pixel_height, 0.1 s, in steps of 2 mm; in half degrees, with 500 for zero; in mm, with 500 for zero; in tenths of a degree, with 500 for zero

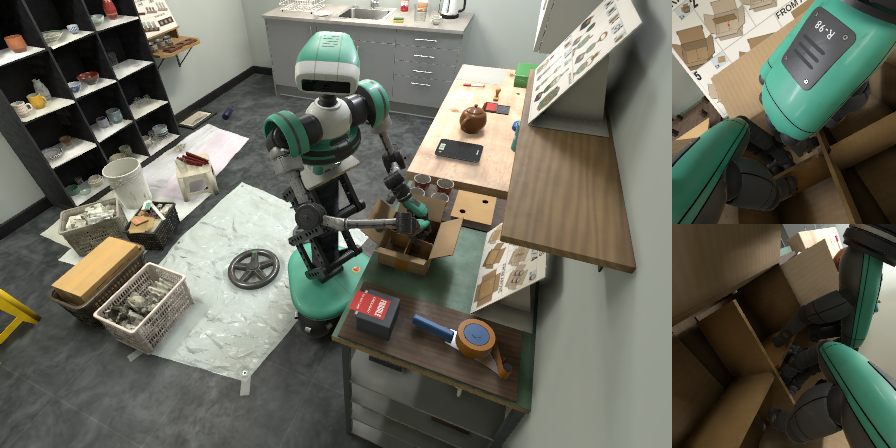R 278 1026 1009, 35 93 -8, 30 -3 95, 14, tips 15 32 124, 24 62 125, 6 59 123, -10 40 65, -21 39 59. L 271 1024 1079, -2 99 -12, -92 3 39, 0, tips 15 -39 125, 22 -53 125, 6 -54 125, -10 -43 56, -22 -42 50. Base. Camera 1930, -3 67 74, 100 4 0

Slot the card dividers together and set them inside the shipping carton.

R418240455501499500509t500500500i500499500m502518503r500500500l500500500 L413230453500503501501t500489496i500502499m500503498r500501500l501500500 B500500500
